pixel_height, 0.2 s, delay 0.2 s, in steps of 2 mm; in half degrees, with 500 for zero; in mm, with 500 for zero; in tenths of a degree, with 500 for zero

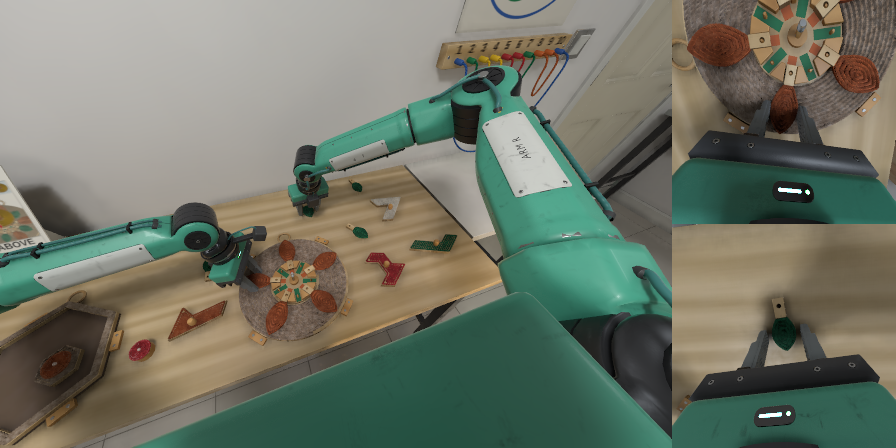R -91 527 527, -11 97 21, 91 1 43, 47. L -204 516 268, 25 97 0, 3 0 -100, 39. Base. Camera 1343, 0 75 66, 100 0 0

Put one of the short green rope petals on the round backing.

R307208408500500500481 L254278414500500500529 B500500500
